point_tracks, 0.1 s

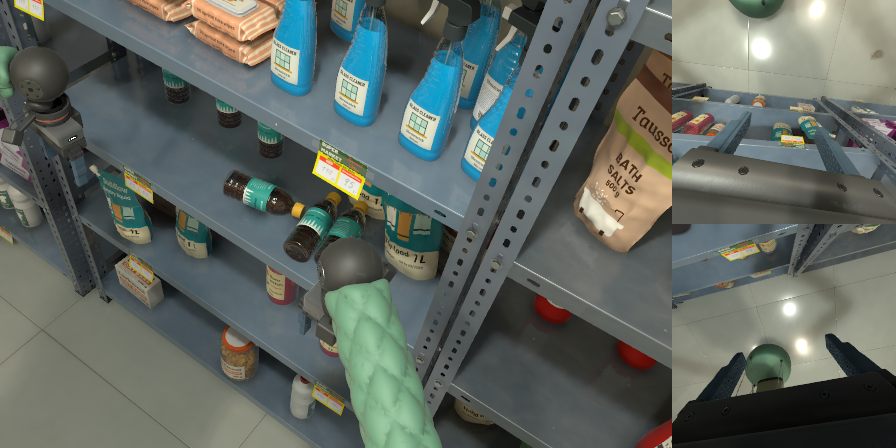R -1 196 986, -9 65 76, 82 48 -31, 110. L -510 -111 1167, -13 64 76, -75 -56 35, 88. Camera 1073, 9 -65 -76
0: (342.4, 304.5, 0.896)
1: (302.0, 323.9, 1.007)
2: (368.7, 368.3, 0.966)
10: (50.8, 114.9, 1.076)
11: (48.0, 149.1, 1.186)
12: (82.1, 179.4, 1.148)

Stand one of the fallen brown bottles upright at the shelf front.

0: (343.1, 304.3, 0.896)
1: (302.7, 323.7, 1.007)
2: (369.3, 368.1, 0.967)
10: (80.7, 125.3, 1.105)
11: (76.4, 154.3, 1.218)
12: (103.2, 189.2, 1.175)
